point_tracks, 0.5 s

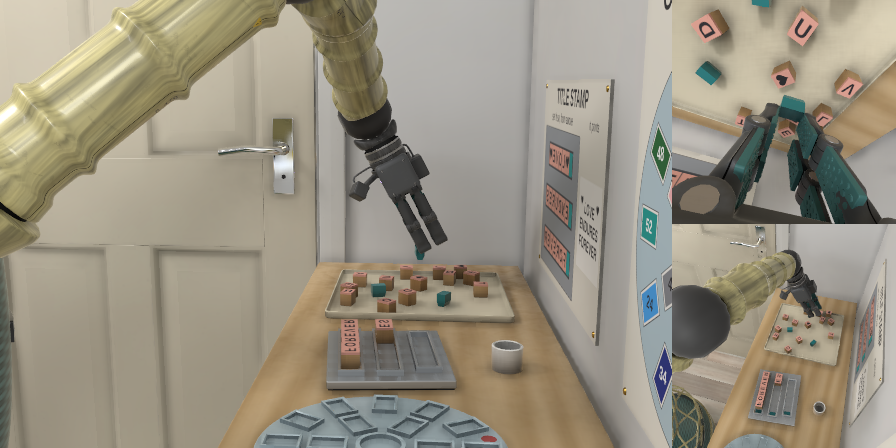R 154 19 1276, 47 86 19, -2 -20 98, 21. Camera 1150, -1 -98 -18
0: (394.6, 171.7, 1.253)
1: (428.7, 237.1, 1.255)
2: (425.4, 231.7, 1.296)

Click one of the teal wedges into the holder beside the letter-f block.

0: (382.3, 176.4, 1.139)
1: (402.6, 255.0, 1.126)
2: (412.6, 249.4, 1.159)
